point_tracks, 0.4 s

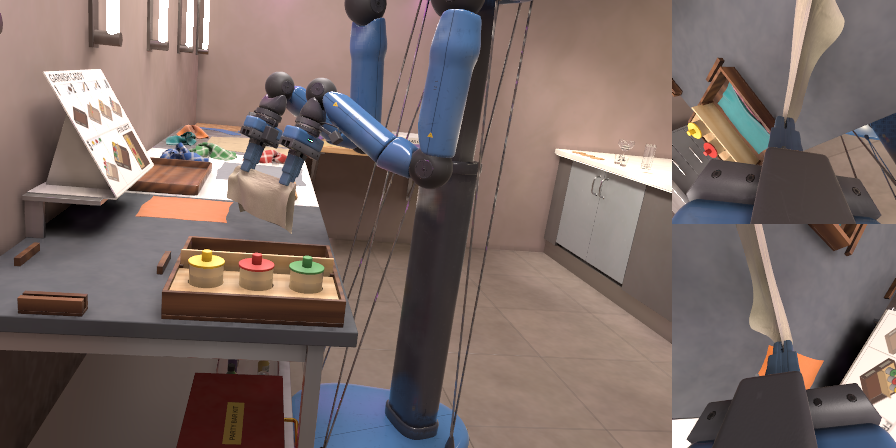R -226 -145 1489, -36 93 -1, -63 -26 -73, 2. L -116 -102 1381, -37 93 -1, 63 26 73, 2. Base. Camera 1286, 10 -96 -26
0: (264.1, 123.0, 1.491)
1: (250.2, 167.9, 1.497)
2: (243.8, 165.1, 1.481)
10: (304.6, 133.1, 1.382)
11: (289.2, 181.4, 1.389)
12: (282.8, 178.5, 1.373)
base: (0.000, 0.000, 0.000)

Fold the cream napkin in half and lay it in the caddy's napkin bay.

0: (264.1, 123.0, 1.493)
1: (250.2, 167.8, 1.499)
2: (243.7, 164.9, 1.482)
10: (304.5, 133.0, 1.384)
11: (289.3, 181.3, 1.391)
12: (282.7, 178.3, 1.374)
base: (0.000, 0.003, 0.043)
